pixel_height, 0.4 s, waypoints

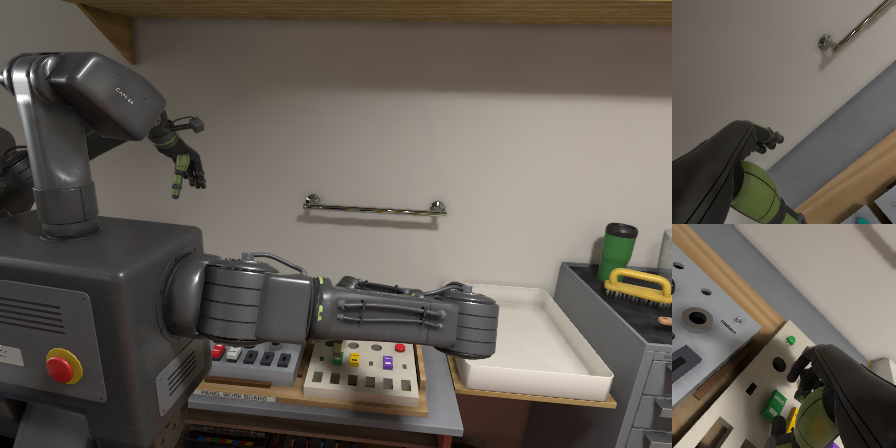R 15 598 864, 0 100 1, -6 -1 100, 26, tips 16 18 107, 16 76 108, 6 43 74, -10 40 66, -22 39 60. L -365 254 1027, 0 100 0, -22 0 -98, 96, tips 15 12 123, 21 -106 124, 4 -106 125, -13 -107 122, -28 -104 102. Base. Camera 681, 1 31 95, 100 -3 0

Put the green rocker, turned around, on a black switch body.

R338354061500518500501t500500500i500500500m500500500r500500500l500500500 L188188427 B500500500
